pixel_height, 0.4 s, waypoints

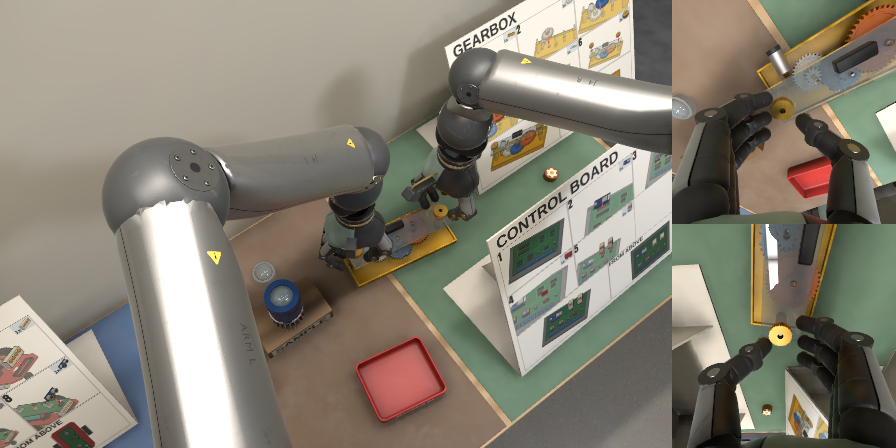R 148 888 494, 0 100 0, -62 0 79, 27, tips 0 -22 144, 23 21 146, 0 23 146, -23 21 146. L -9 887 401, -1 100 0, 99 1 -14, 25, tips 0 22 144, 23 -21 146, 0 -21 146, -23 -22 146. Base. Camera 961, -4 89 46, 100 5 0

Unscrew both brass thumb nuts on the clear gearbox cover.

R443203073500500500498t500498501i500500500m500499501r500500500 L355253074500500500501t500501501i500500501m500499501r500500501 B500500500
